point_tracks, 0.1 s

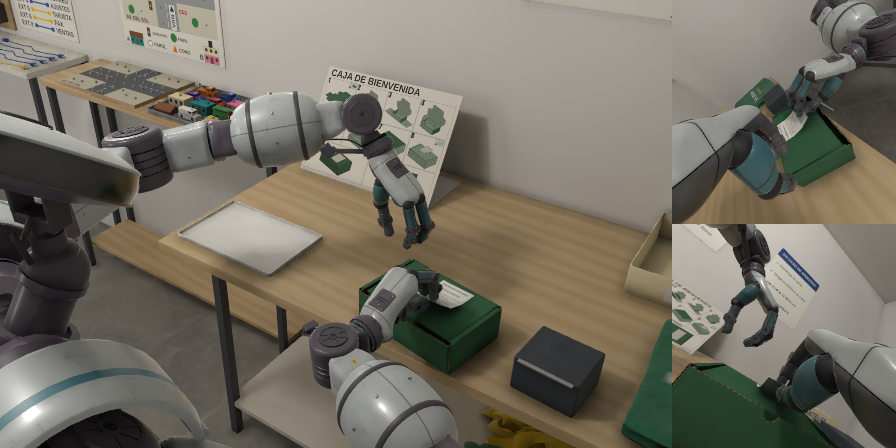R 165 137 1288, 61 16 77, 39 -92 -11, 0, tips 21 50 152, 29 67 153, 6 68 153. L 130 20 1391, 6 83 56, -70 -37 61, 35, tips 21 -30 153, 30 -86 155, 6 -86 154. Base. Camera 898, -1 -85 -52
0: (387.2, 290.4, 1.196)
1: (420.5, 300.8, 1.289)
2: (424.8, 291.2, 1.287)
3: (0.021, 0.050, 0.152)
4: (0.029, 0.067, 0.153)
5: (0.006, 0.068, 0.153)
10: (398.3, 182.3, 1.324)
11: (388.7, 227.9, 1.408)
12: (409.1, 238.0, 1.374)
13: (0.021, -0.030, 0.153)
14: (0.030, -0.086, 0.155)
15: (0.006, -0.086, 0.154)
base: (0.000, 0.000, 0.000)

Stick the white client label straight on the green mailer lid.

0: (386.1, 290.7, 1.195)
1: (419.5, 301.1, 1.289)
2: (423.7, 291.5, 1.286)
3: (0.021, 0.054, 0.151)
4: (0.029, 0.065, 0.153)
5: (0.006, 0.067, 0.152)
10: (406.4, 189.4, 1.314)
11: (396.3, 235.0, 1.398)
12: (417.1, 245.4, 1.364)
13: (0.021, -0.031, 0.154)
14: (0.030, -0.085, 0.155)
